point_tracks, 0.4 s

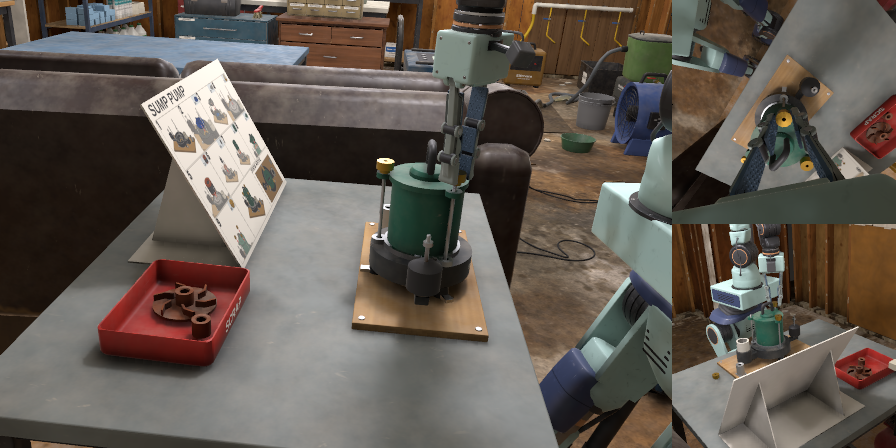R 170 -81 886, -6 91 40, -69 25 -67, 26. Base. Camera 481, 5 -91 -40
0: (468.9, 78.6, 0.838)
1: (465.8, 161.8, 0.901)
2: (447.4, 168.1, 0.871)
base: (0.000, 0.000, 0.000)

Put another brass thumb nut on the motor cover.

0: (467.6, 85.7, 0.841)
1: (462.4, 168.8, 0.902)
2: (448.3, 173.8, 0.878)
